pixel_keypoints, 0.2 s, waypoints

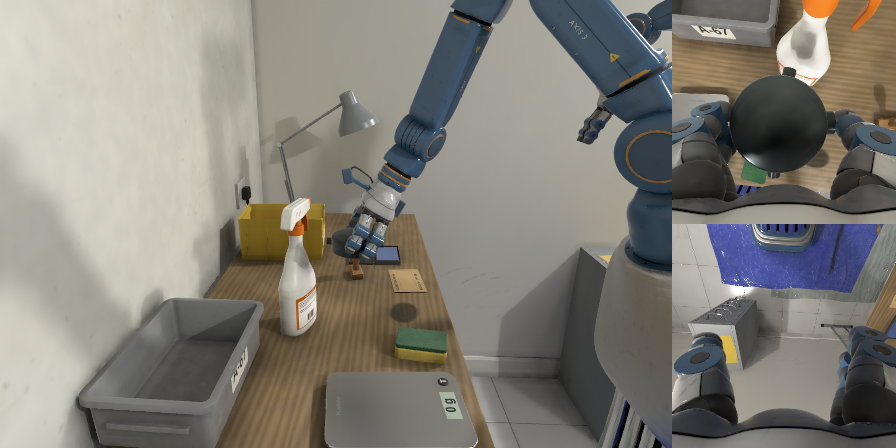R 644 -204 1040, 1 95 33, -100 -1 6, 115, tips 0 -72 116, 15 70 117, -15 70 117. L 41 22 877, -51 82 25, -7 -33 94, 91, tips 0 57 116, 15 -56 118, -15 -57 117. Camera 520, -1 -95 -32

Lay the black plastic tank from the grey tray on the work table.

R790283501810366500749365500 L553427608520487593525510619t500490501i499509501m501509501
